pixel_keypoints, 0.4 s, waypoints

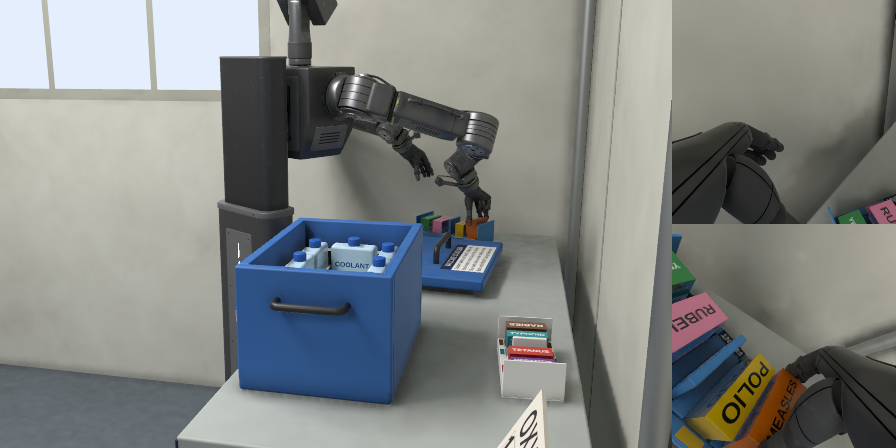R 426 -9 2263, 10 99 5, 63 -10 77, 74, tips 13 -5 105, 20 82 106, 4 80 106, -8 36 47, -18 35 43. L 282 -155 2389, 31 95 4, -51 20 -84, 81, tips 13 11 103, 18 -90 104, 3 -90 105, -10 -90 102, -23 -86 87. Base. Camera 580, 0 -97 -23

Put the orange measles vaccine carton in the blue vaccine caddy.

R641444488634506499647499494t499509502i501496501m501494500r500500500l501499500 L575373500t500499500i500500500m500499500r500500500l500499499 B500500500
